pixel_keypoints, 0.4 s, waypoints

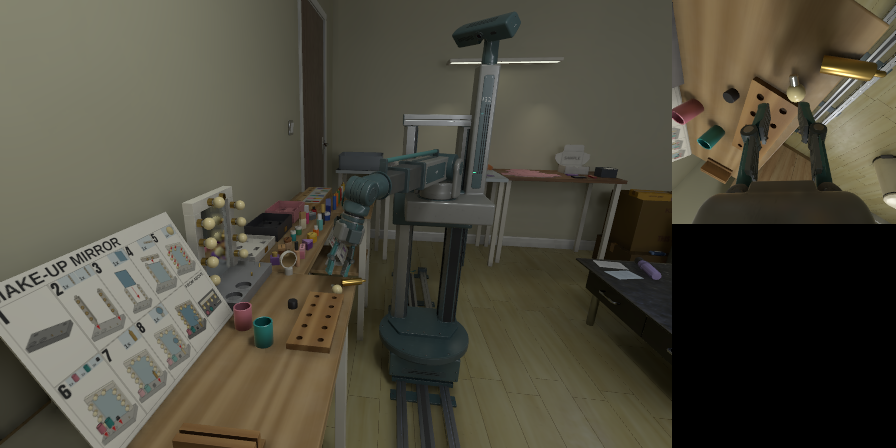R 4 127 993, -28 95 15, 89 20 41, 34. Base. Camera 492, 1 -96 -29

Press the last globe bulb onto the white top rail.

R515509505495568508513573498 B500500500
